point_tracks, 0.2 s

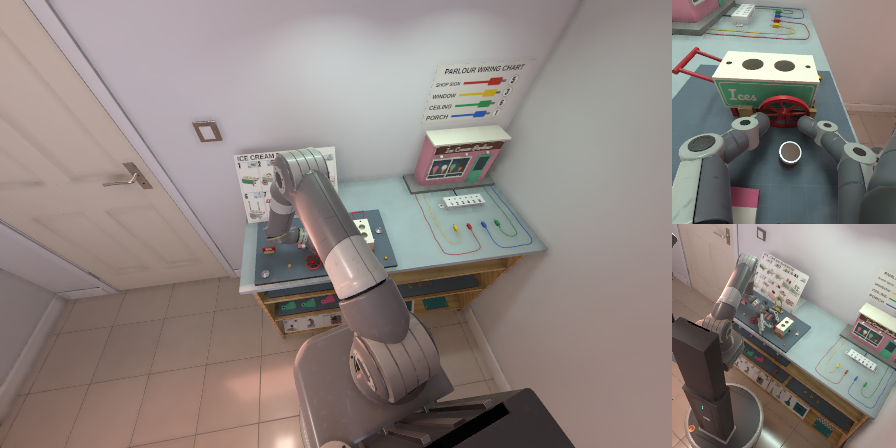R 41 75 992, 90 16 40, 14 77 -62, 33, tips 0 -29 176, 30 125 157, 0 27 178, -30 118 163. Base. Head -21 52. Camera 882, 0 -62 -78
0: (317.6, 237.8, 0.944)
1: (344.2, 236.4, 1.008)
2: (346.4, 247.2, 0.976)
3: (0.000, -0.029, 0.176)
4: (0.030, 0.125, 0.157)
5: (0.000, 0.027, 0.178)
6: (-0.030, 0.118, 0.163)
base: (0.000, 0.000, 0.000)
head: (-0.372, 0.902)

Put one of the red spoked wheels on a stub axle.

0: (319.4, 237.6, 0.944)
1: (345.9, 236.3, 1.009)
2: (348.1, 246.9, 0.977)
6: (-0.030, 0.121, 0.160)
head: (-0.371, 0.902)
